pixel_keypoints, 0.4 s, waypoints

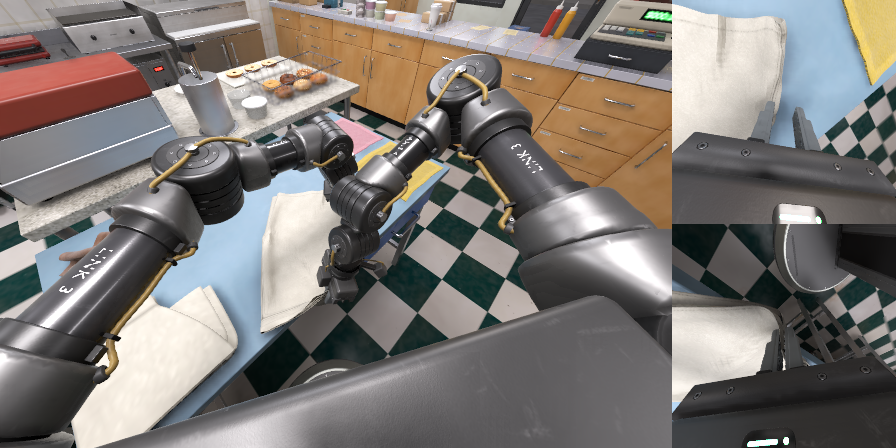R -18 179 555, -24 71 66, 26 70 -66, 5. L 43 -64 707, 19 32 93, 98 -6 -18, 27. Base. Head -14 52. Camera 1423, 0 -62 -78

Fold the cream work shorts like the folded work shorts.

R504564499491601495492611504 L482437419503470423484469433 B500500500
